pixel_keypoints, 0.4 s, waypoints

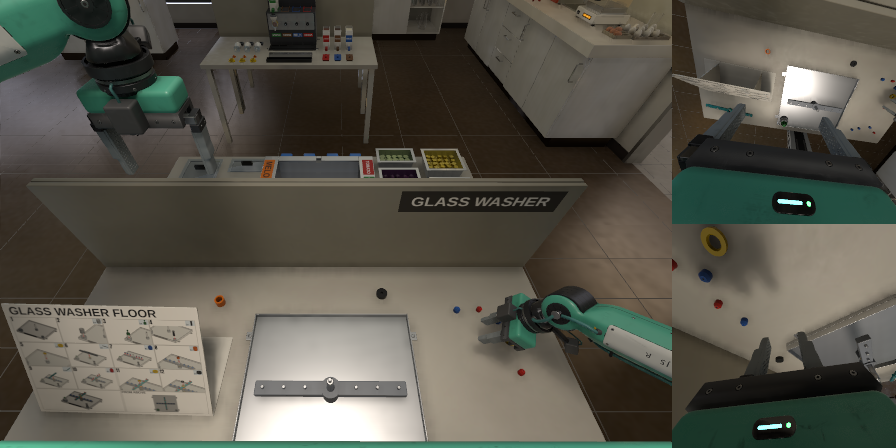R 368 259 754, -37 48 80, -43 67 -60, 40. L -248 -89 459, 0 67 74, 100 0 0, 110. Base. Head 0 48. Camera 867, 0 -67 -75

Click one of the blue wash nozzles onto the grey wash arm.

R724599596685606584682634589 L295289500377410500291410500 B500500500
